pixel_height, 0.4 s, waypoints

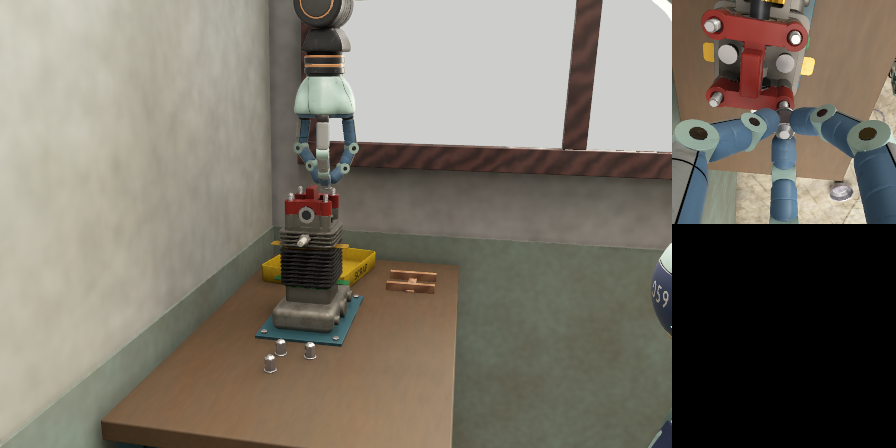R -15 159 931, 1 100 0, 83 -1 -55, 9, tips 0 -12 146, 11 6 146, -11 6 146. Base. Camera 411, 0 25 97, 100 -1 0

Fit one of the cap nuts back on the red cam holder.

R324176249500500500491t500507496i492495496m509494494 B500500500
